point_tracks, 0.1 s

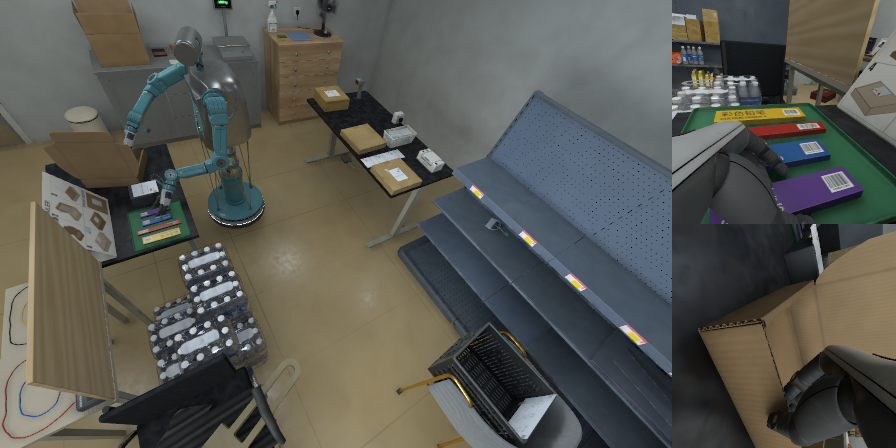R -1343 -464 1743, -68 55 49, 24 79 -56, 0, tips 15 43 123, 20 55 126, 4 57 124. L -1031 -75 1559, -71 67 24, -53 -72 44, 32, tips 16 -14 125, 15 -79 125, 6 -43 75. Base. Camera 2104, 16 -60 -78
0: (130.8, 137.3, 1.685)
1: (125.2, 149.5, 1.749)
2: (124.6, 151.5, 1.737)
3: (0.015, 0.043, 0.123)
4: (0.020, 0.055, 0.126)
5: (0.004, 0.057, 0.124)
10: (166.4, 195.5, 1.530)
11: (153.7, 206.8, 1.570)
12: (155.9, 213.1, 1.547)
13: (0.016, -0.014, 0.125)
14: (0.015, -0.079, 0.125)
15: (0.006, -0.043, 0.075)
base: (0.000, 0.000, 0.000)

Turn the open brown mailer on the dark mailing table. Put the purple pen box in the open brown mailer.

3: (0.020, 0.077, 0.103)
4: (0.019, 0.027, 0.111)
5: (0.005, 0.048, 0.119)
10: (166.5, 195.8, 1.532)
11: (153.9, 207.0, 1.573)
12: (156.1, 213.5, 1.549)
13: (0.015, -0.014, 0.125)
14: (0.015, -0.079, 0.126)
